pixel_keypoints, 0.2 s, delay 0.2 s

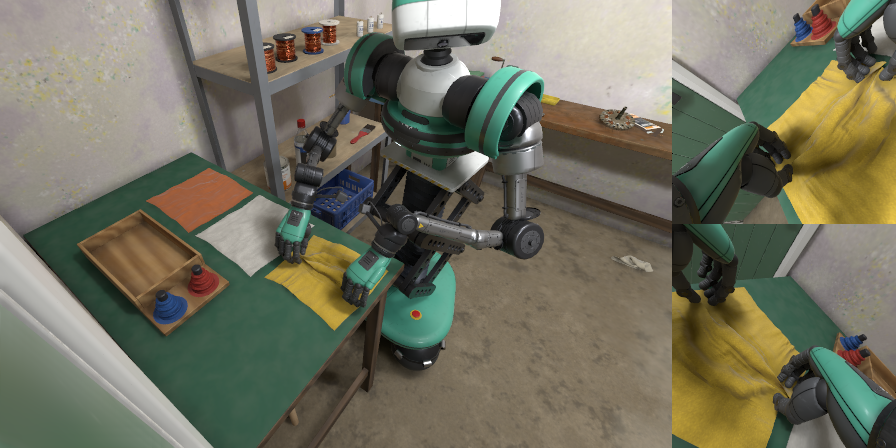R -98 84 929, 1 73 68, -41 62 -67, 16, tips 15 35 123, 21 66 125, 4 65 124, -12 62 122, -28 64 109. L 54 169 837, 0 74 67, 79 -41 46, 9, tips 16 -42 121, 21 -65 125, 4 -66 124, -12 -63 122, -27 -65 110. Base. Camera 1488, -1 -73 -68

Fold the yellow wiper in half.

R460499504466541498463549510t504529488i499480494m500491497r500498500l500498500 L523553504524598502517604506t502480491i499518495m500509498r500502500l500503500 B500500500
